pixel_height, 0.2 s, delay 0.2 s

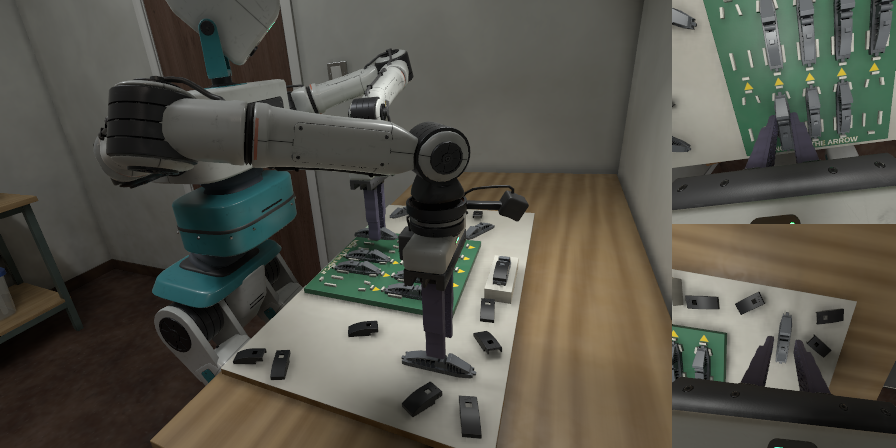R 99 362 442, 0 100 1, -45 0 -89, 34. L 51 356 814, 0 100 0, -47 0 -88, 22. Base. Camera 426, -5 37 93, 99 12 0

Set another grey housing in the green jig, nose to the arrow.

R439340059500499500500 L377232066500500500478 B500500500
